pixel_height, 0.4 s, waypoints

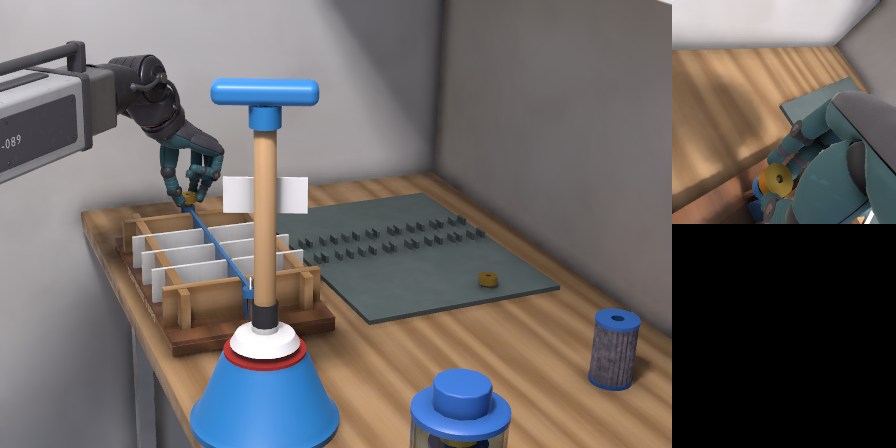R -211 593 1604, -1 100 0, 64 1 77, 19, tips 13 29 121, 24 64 122, 6 62 122, -9 30 72, -16 31 62. Base. Camera 683, 1 37 93, 100 -2 0

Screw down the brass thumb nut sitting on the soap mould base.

R188192092500604498486t506518494i499491498m500491497r500498494l500499496 B500500500
